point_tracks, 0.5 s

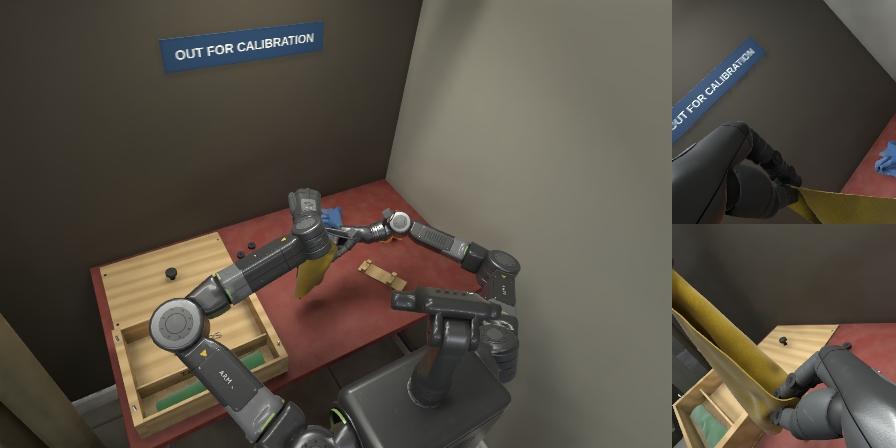R -11 93 1267, -60 76 -25, -78 -49 38, 0, tips 14 40 125, 24 48 125, 6 52 126, -10 43 56, -22 41 51. L -77 -28 1112, -23 22 95, -3 97 -23, 0, tips 14 -38 126, 24 -47 125, 8 -50 126, -10 -43 56, -22 -41 51. Base. Camera 2026, 9 -71 -69
0: (355.4, 223.4, 1.296)
1: (334.0, 256.4, 1.263)
2: (328.6, 252.9, 1.270)
3: (0.014, 0.040, 0.125)
4: (0.024, 0.048, 0.125)
5: (0.006, 0.052, 0.126)
6: (-0.010, 0.043, 0.056)
7: (-0.022, 0.041, 0.051)
10: (313.5, 199.2, 0.998)
11: (304.8, 215.7, 1.110)
12: (305.2, 208.2, 1.114)
13: (0.014, -0.038, 0.126)
14: (0.024, -0.047, 0.125)
15: (0.008, -0.050, 0.126)
16: (-0.010, -0.043, 0.056)
17: (-0.022, -0.041, 0.051)
base: (0.000, 0.000, 0.000)

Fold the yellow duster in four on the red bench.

0: (364.3, 209.6, 1.285)
1: (343.2, 244.3, 1.279)
2: (338.2, 240.5, 1.287)
3: (0.017, 0.059, 0.119)
4: (0.021, 0.040, 0.122)
5: (0.006, 0.044, 0.122)
7: (-0.021, 0.041, 0.052)
10: (306.9, 198.6, 1.014)
11: (299.6, 218.3, 1.122)
12: (299.8, 210.9, 1.129)
13: (0.016, -0.058, 0.118)
14: (0.021, -0.040, 0.122)
15: (0.006, -0.042, 0.121)
17: (-0.021, -0.041, 0.051)
